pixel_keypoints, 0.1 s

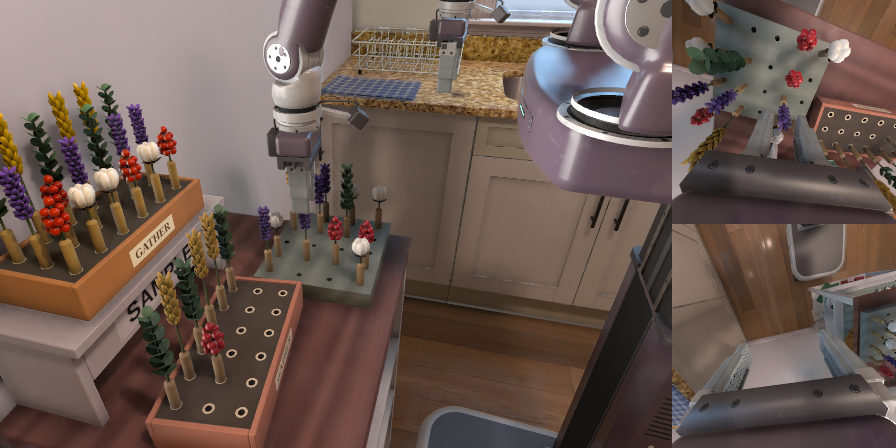R 234 -303 959, 1 84 54, -32 51 -80, 94. L -52 -40 732, 2 85 53, -14 53 -84, 32. Base. Camera 511, -1 -84 -54

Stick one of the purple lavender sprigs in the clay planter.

R617192500613274500606295500 L462361506464479506470455505 B500500500
